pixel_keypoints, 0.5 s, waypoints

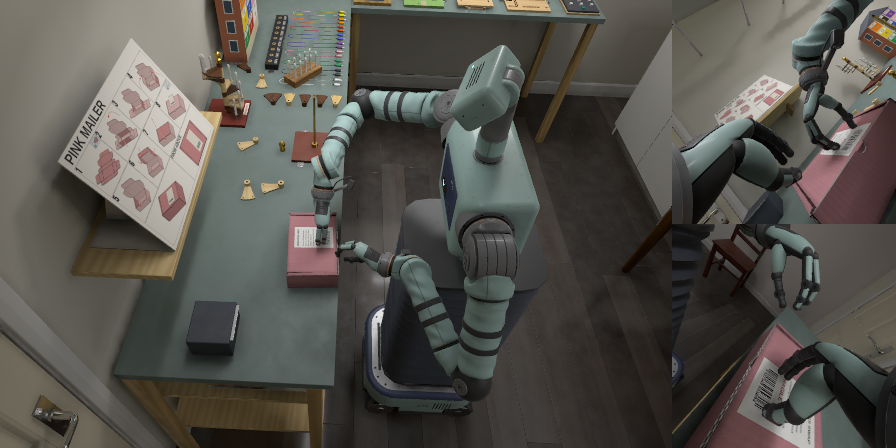R -37 30 1404, -4 64 77, -14 76 -64, 42, tips 10 12 104, 18 65 105, 4 68 106. L 22 86 1301, -68 22 70, 63 67 39, 15, tips 13 -26 104, 18 -53 105, 3 -53 106. Base. Camera 2042, 2 -63 -78

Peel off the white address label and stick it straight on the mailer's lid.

R489477506490507503488527508t503501501i500500500m500498499 L539533500512554502502538499t500500500i500500500 B500500500
